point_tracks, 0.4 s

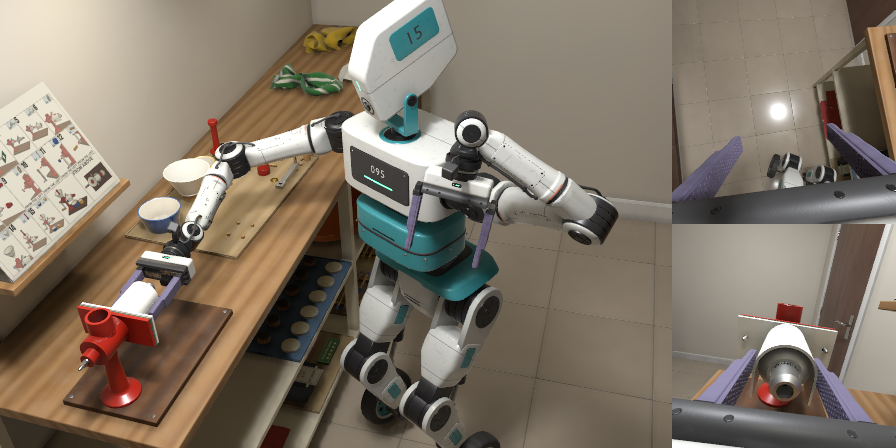R -448 190 1728, -32 61 -72, -94 -14 30, 83. L 215 56 1559, -16 91 39, -94 -26 23, 128. Base. Camera 1264, -7 -82 -56
0: (160.7, 272.7, 1.814)
1: (154.7, 312.2, 1.712)
2: (115.0, 304.1, 1.743)
10: (454.3, 195.6, 1.512)
11: (406.3, 240.9, 1.576)
12: (477.4, 260.4, 1.542)
base: (0.000, 0.000, 0.000)

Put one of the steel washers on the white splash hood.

0: (169.5, 262.0, 1.847)
1: (164.1, 300.1, 1.745)
2: (125.0, 292.4, 1.776)
